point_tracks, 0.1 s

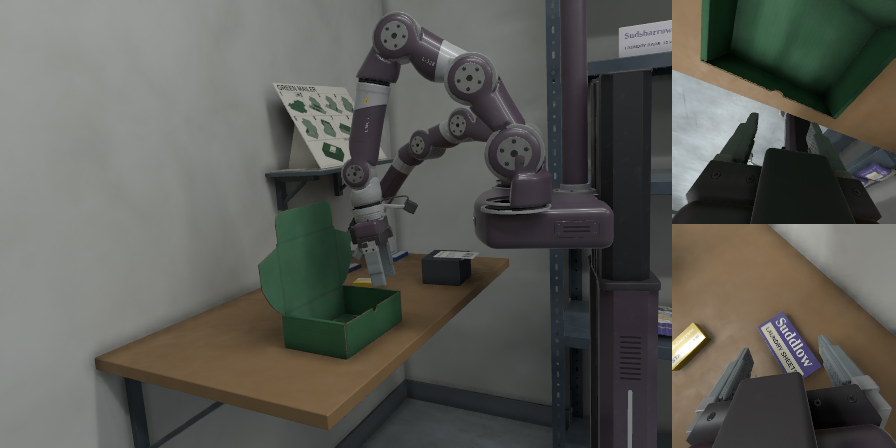R 41 96 1769, -51 83 -21, -50 -9 86, 94. L 100 109 1152, 23 97 10, 33 -17 93, 70. Base. Camera 433, -8 -98 -16
0: (366.1, 221.8, 1.794)
1: (357.0, 255.0, 1.720)
2: (338.7, 250.1, 1.818)
10: (369.7, 219.7, 1.140)
11: (387.4, 269.2, 1.194)
12: (376.9, 280.4, 1.110)
base: (0.000, 0.000, 0.000)

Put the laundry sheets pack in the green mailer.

0: (363.0, 230.7, 1.796)
1: (354.2, 264.1, 1.720)
2: (335.8, 259.1, 1.818)
10: (369.3, 219.8, 1.140)
11: (387.0, 269.4, 1.194)
12: (376.5, 280.5, 1.110)
